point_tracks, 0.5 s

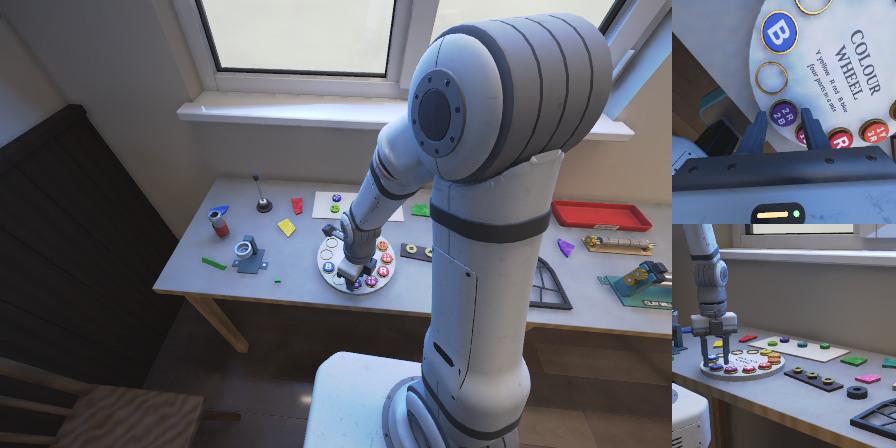R 51 149 716, 0 66 75, 54 -63 55, 41. Camera 1442, 0 -65 -76
0: (356.9, 252.9, 0.625)
1: (348.4, 287.6, 0.699)
2: (359.9, 270.6, 0.732)

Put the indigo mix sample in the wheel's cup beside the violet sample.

0: (355.4, 225.1, 0.635)
1: (344.2, 260.3, 0.711)
2: (357.0, 245.6, 0.743)
